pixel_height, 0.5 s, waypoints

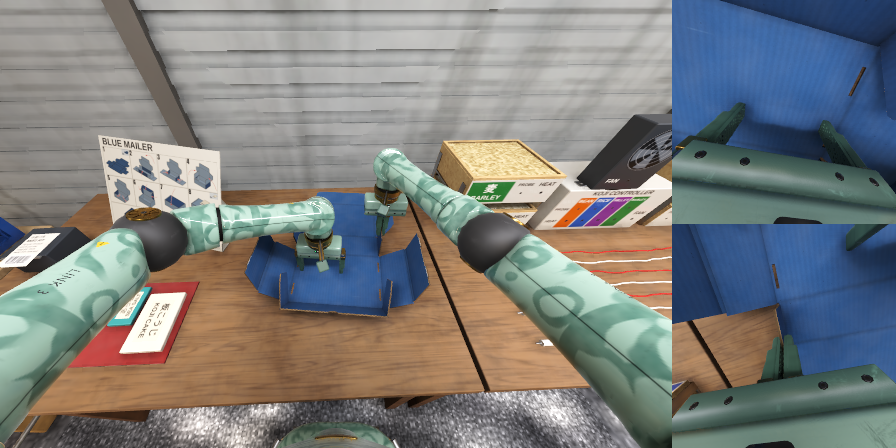R 136 502 458, 0 99 -11, -100 1 5, 3. L -42 553 362, 0 100 0, -100 0 8, 103. Base. Head 0 46. Camera 568, 0 72 70, 100 0 0

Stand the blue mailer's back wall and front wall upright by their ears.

R381233073517500499497 L320269003499500500501 B500500500
